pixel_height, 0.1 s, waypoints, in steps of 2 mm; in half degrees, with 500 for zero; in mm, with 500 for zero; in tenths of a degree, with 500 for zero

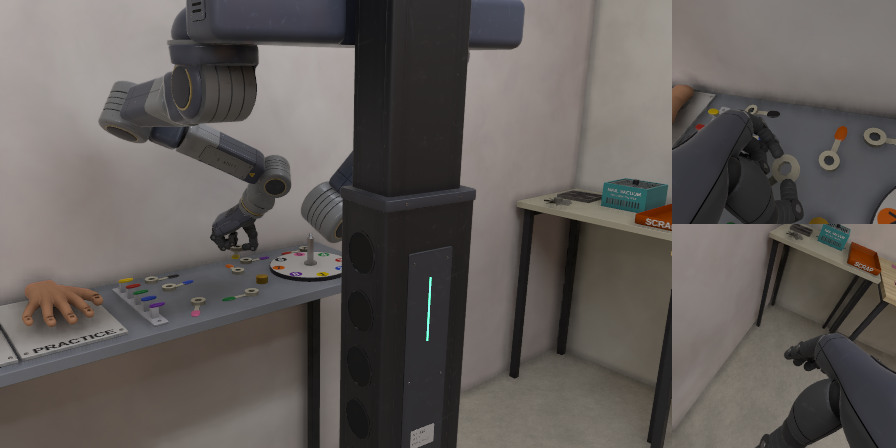R 250 380 1453, -22 94 26, 77 0 64, 96, tips 15 -12 123, 21 106 124, 4 106 125, -13 107 122, -28 104 102. L -221 417 1323, 5 95 32, 99 0 -16, 14, tips 17 -26 107, 17 -66 108, 6 -44 66, -10 -40 58, -21 -40 53. Base. Camera 1213, 0 26 97, 100 -1 0

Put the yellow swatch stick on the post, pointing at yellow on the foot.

R435223416499501500500 L246243405500496500486t500493497i501509496m500500498r500500501l500499499 B500500500
